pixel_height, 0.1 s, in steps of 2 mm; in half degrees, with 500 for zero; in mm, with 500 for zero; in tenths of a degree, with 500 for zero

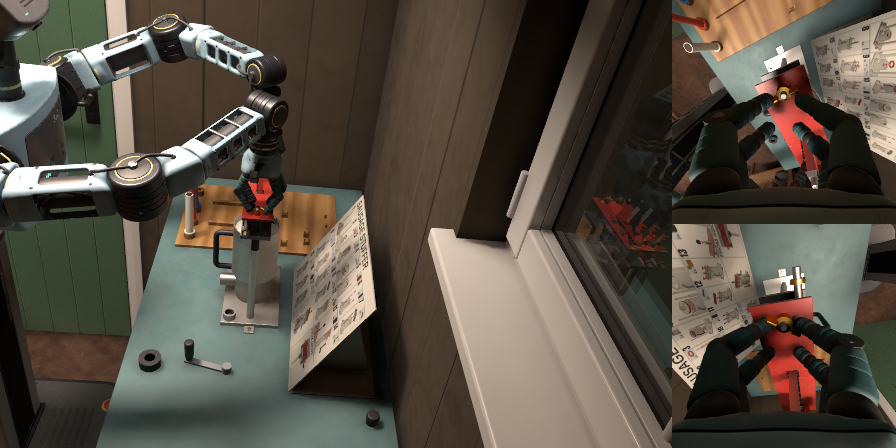R -69 757 1140, 0 100 0, -99 0 11, 21, tips 18 -19 131, 19 18 131, -19 18 131, -19 -18 131. L -85 735 1285, 0 100 0, 93 0 -36, 21, tips 19 19 131, 19 -18 131, -19 -18 131, -19 18 131. Base. Camera 1870, 7 57 82, 99 -13 0

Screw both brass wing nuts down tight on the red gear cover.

R259202557500500500498t500500500i500498500m500500500r500500500 L264161567500423500500t499499501i500500500m500499499r500500500 B500500500
